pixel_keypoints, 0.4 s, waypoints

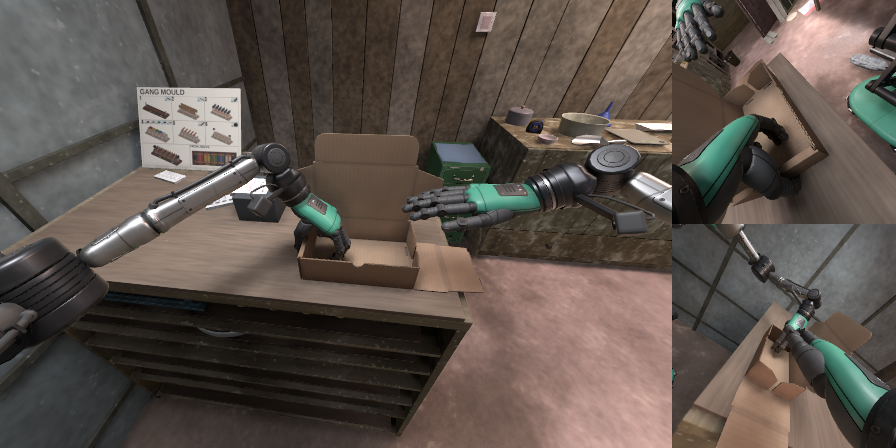R 212 32 447, -36 69 63, -92 -37 -12, 29, tips 55 104 74, 27 143 97, 4 153 102, -18 146 96, -41 122 86. L -38 64 537, -13 76 64, -98 -19 3, 59, tips 15 -9 124, 24 -84 125, 6 -84 125, -10 -41 65, -21 -39 60. Base. Head 6 32. Camera 422, -1 -78 -63

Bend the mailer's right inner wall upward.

R676422448638517459610500467t500500500i500500499m500500500r500500500l500500500 L488488525464545522502555522t500501500i500499500m500499500r500500500l500500500 B500500500 E500500
